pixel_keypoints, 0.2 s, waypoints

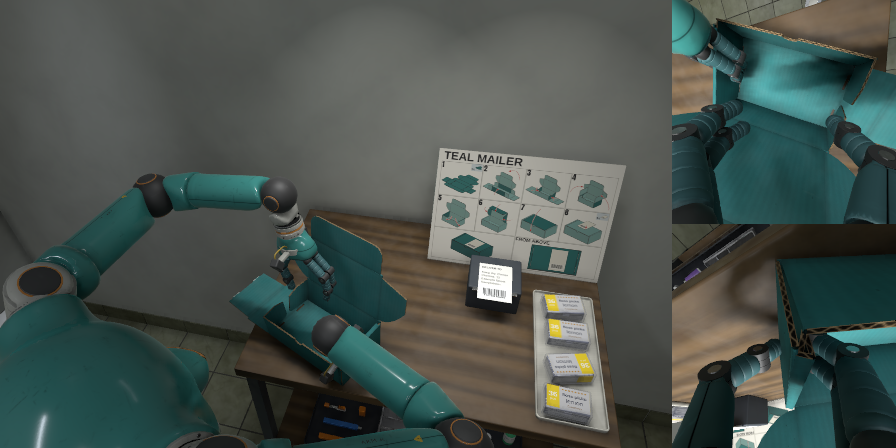R 53 289 1127, 26 38 89, -80 -43 42, 3, tips 0 -9 142, 12 11 145, -12 11 145. L -58 138 1128, 23 83 50, -84 -10 54, 81, tips 0 52 146, 12 -49 147, -12 -43 147. Base. Camera 1791, -6 -75 -65

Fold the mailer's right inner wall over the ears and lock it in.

R510684506525703506520696504t500515493i500487495m500487494 L468535495466591499497609498t500496500i500505500m500505500 B500500500
